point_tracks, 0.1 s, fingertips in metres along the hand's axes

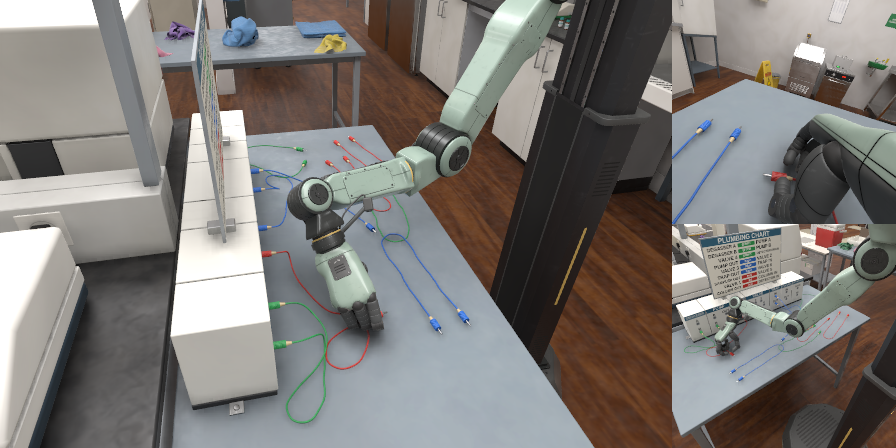R 75 180 897, 36 71 60, 19 57 -80, 10, tips 22 36 128, 24 77 131, 8 53 89, -13 48 79. Base. Camera 680, 0 -81 -58
0: (352.7, 275.5, 0.825)
1: (371.6, 309.5, 0.909)
2: (375.5, 320.8, 0.885)
3 thumb: (0.022, 0.036, 0.128)
4 index: (0.024, 0.077, 0.131)
5 middle: (0.008, 0.053, 0.089)
6 ring: (-0.013, 0.048, 0.079)
base: (0.000, 0.000, 0.000)

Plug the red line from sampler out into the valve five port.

0: (353.2, 280.5, 0.833)
1: (372.0, 313.8, 0.917)
2: (375.9, 325.0, 0.893)
3 thumb: (0.023, 0.036, 0.128)
4 index: (0.023, 0.078, 0.130)
